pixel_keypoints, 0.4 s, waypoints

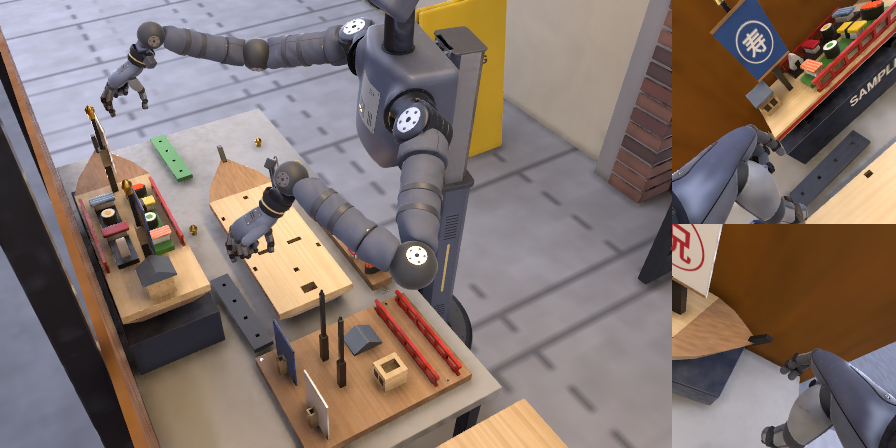R -587 -329 1787, 1 74 67, -95 23 -23, 74, tips 15 3 124, 24 92 126, 6 91 125, -10 40 67, -21 39 60. L -192 66 1427, 2 74 67, 94 -25 24, 48, tips 15 -2 125, 15 -87 125, 7 -44 74, -10 -40 66, -21 -39 59. Base. Camera 1205, -1 -74 -67

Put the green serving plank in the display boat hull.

R300292551323341549295350548t500509500i500495500m500493500r500500500l500500500 L403531543420579541397593540t500495500i500503500m500501499r500499499l500500500 B500500500
